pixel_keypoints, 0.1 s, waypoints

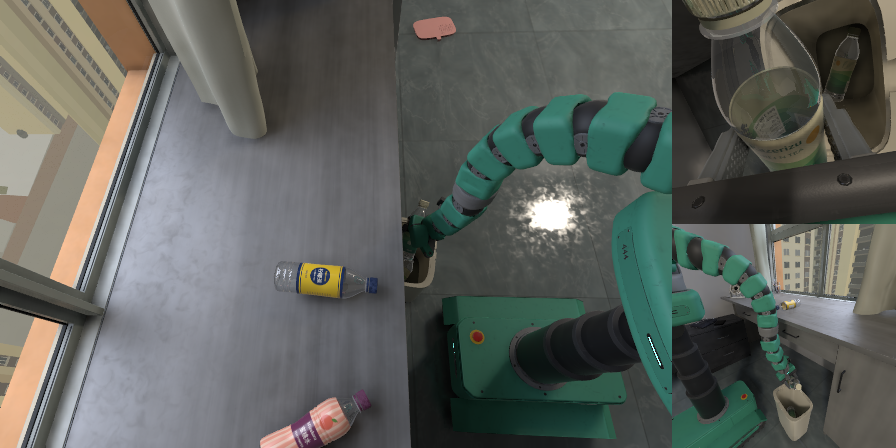R 248 29 1231, -24 16 96, 94 29 19, 58. Camera 1576, -5 -43 -90

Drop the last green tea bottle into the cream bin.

R592504500558504497590520503
